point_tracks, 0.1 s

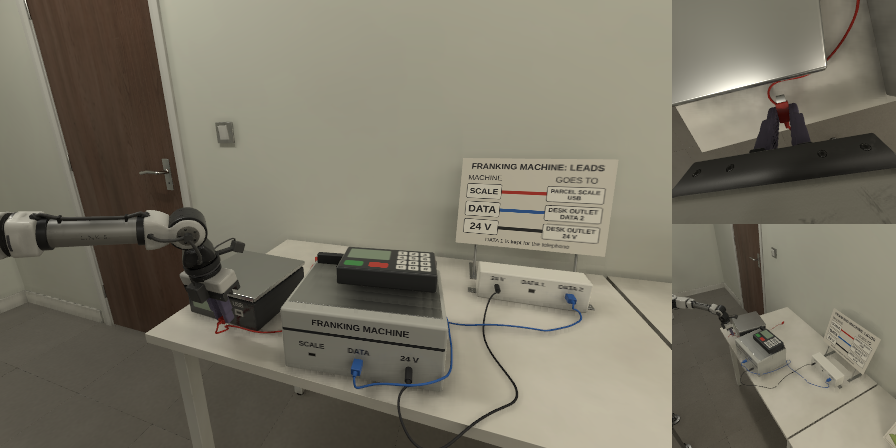R -248 202 697, 13 87 48, 90 9 -42, 16. Base. Camera 455, -2 -96 -30
0: (205.0, 271.0, 0.639)
1: (217.1, 312.3, 0.704)
2: (229.2, 315.8, 0.689)
base: (0.000, 0.000, 0.000)

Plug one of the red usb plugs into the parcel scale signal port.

0: (202.7, 274.1, 0.644)
1: (217.3, 315.5, 0.706)
2: (224.1, 317.4, 0.698)
